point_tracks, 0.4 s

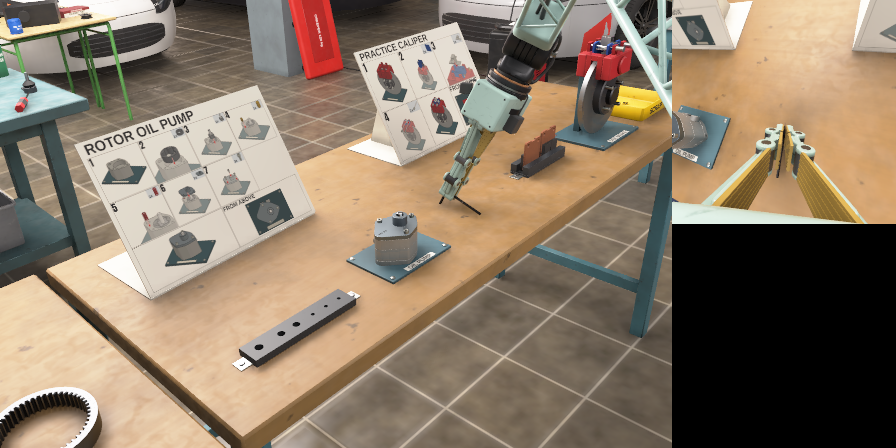R 250 -78 1391, -37 81 46, 61 -16 78, 4. Base. Camera 644, -6 -88 -47
0: (476.6, 139.0, 1.336)
1: (447.7, 187.6, 1.381)
2: (452.8, 186.3, 1.400)
base: (0.000, 0.000, 0.000)

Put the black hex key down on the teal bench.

0: (476.6, 139.5, 1.335)
1: (443.2, 189.2, 1.366)
2: (457.0, 185.6, 1.416)
